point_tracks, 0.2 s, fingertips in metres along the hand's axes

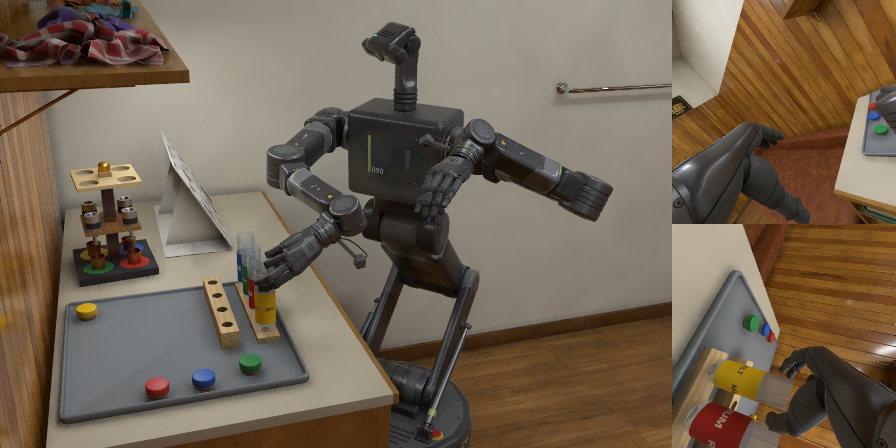R -150 114 1536, -83 42 37, -22 37 -90, 58, tips 15 10 124, 24 83 125, 6 83 125, -10 41 66, -21 39 60. L 194 -19 1452, -26 96 -7, 43 18 89, 96, tips 15 12 123, 21 -106 124, 4 -106 125, -13 -107 122, -28 -104 102. Base. Camera 1665, 1 -93 -38
0: (311.0, 253.5, 1.491)
1: (271.3, 268.2, 1.571)
2: (260.0, 284.0, 1.500)
3 thumb: (0.015, 0.010, 0.124)
4 index: (0.024, 0.083, 0.125)
5 middle: (0.006, 0.083, 0.125)
6 ring: (-0.010, 0.041, 0.066)
7 little: (-0.021, 0.039, 0.060)
10: (444.4, 157.5, 1.460)
11: (438.2, 218.9, 1.503)
12: (420.5, 208.1, 1.400)
13 thumb: (0.015, 0.012, 0.123)
14 index: (0.021, -0.106, 0.124)
15 middle: (0.004, -0.106, 0.125)
16 ring: (-0.013, -0.107, 0.122)
17 little: (-0.028, -0.104, 0.102)
base: (0.000, 0.000, 0.000)

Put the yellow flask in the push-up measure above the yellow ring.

0: (311.1, 254.3, 1.492)
1: (271.4, 268.9, 1.572)
2: (260.2, 284.7, 1.501)
4 index: (0.024, 0.084, 0.125)
5 middle: (0.006, 0.084, 0.125)
10: (444.4, 157.6, 1.460)
11: (438.2, 219.0, 1.503)
12: (420.5, 208.2, 1.400)
